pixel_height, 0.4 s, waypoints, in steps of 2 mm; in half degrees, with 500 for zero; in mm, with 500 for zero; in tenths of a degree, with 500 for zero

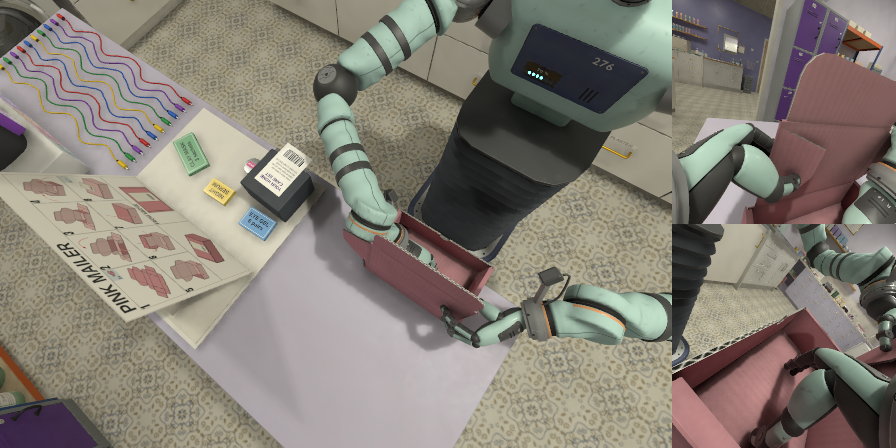R 105 728 158, 1 100 -2, 85 -2 -52, 81, tips 13 -5 102, 18 89 104, 4 90 105. L 141 609 52, -70 50 52, 60 0 80, 5, tips 13 -27 103, 17 -44 104, 4 -46 104. Base. Camera 1591, -8 94 33, 100 9 0

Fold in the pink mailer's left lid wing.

R411262428501500501499t502499500i500500500m498500501 L447307491500500500495t500492498i500512496m500507499 B500500500
